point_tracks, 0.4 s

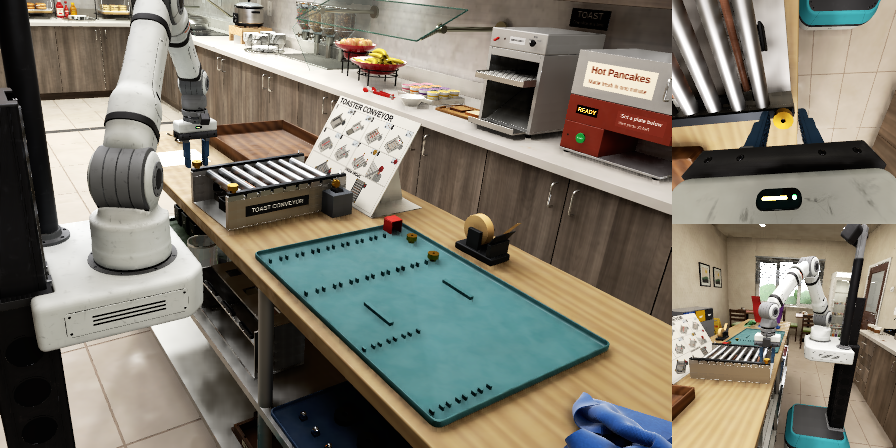R -396 -176 1645, -6 92 39, -82 18 -55, 40. Base. Camera 635, 6 -92 -39
0: (194.0, 119.5, 1.598)
1: (205.5, 159.8, 1.662)
2: (185.6, 162.5, 1.629)
base: (0.000, 0.000, 0.000)

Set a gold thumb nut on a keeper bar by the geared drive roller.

0: (197.1, 109.6, 1.582)
1: (208.5, 150.7, 1.646)
2: (188.6, 153.3, 1.612)
